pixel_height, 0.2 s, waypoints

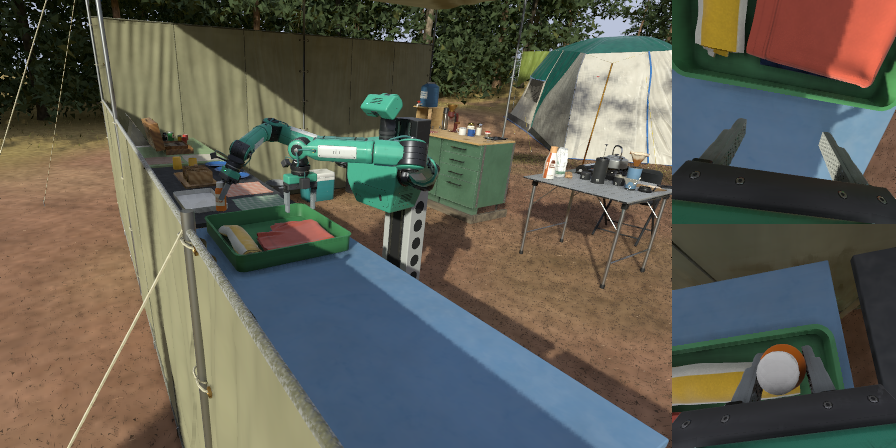R -472 492 1646, -40 88 -26, -52 1 86, 43. L -113 447 1386, 0 100 0, 86 0 50, 88. Base. Camera 670, 1 34 94, 100 -3 0

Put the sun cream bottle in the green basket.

R228194175500500499494 L299206223 B500500500
